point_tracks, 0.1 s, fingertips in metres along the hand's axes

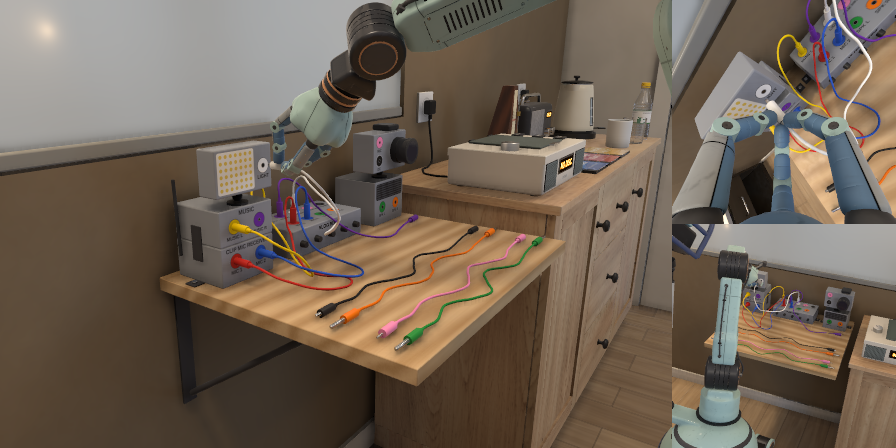R -75 -94 880, -50 56 66, 70 71 -7, 7, tips 0 -18 146, 10 2 143, -6 0 141. Base. Camera 348, 0 -96 -28
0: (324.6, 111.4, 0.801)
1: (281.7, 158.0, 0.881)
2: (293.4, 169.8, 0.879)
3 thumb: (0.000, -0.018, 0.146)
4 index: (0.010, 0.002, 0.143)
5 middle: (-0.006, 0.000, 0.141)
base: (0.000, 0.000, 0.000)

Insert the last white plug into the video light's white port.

0: (324.1, 112.1, 0.806)
1: (282.2, 159.2, 0.885)
2: (290.7, 168.2, 0.884)
3 thumb: (0.000, -0.017, 0.146)
4 index: (0.001, 0.000, 0.138)
5 middle: (0.004, -0.001, 0.135)
